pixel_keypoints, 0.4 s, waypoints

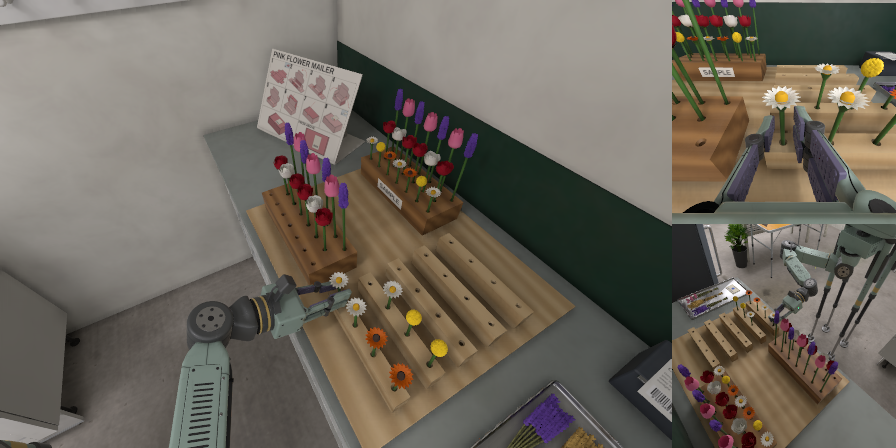R 0 141 616, 83 -12 54, 48 64 -60, 24. Base. Camera 645, -2 -68 -74

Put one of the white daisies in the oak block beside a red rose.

R445624500496593492502608509 B500500500
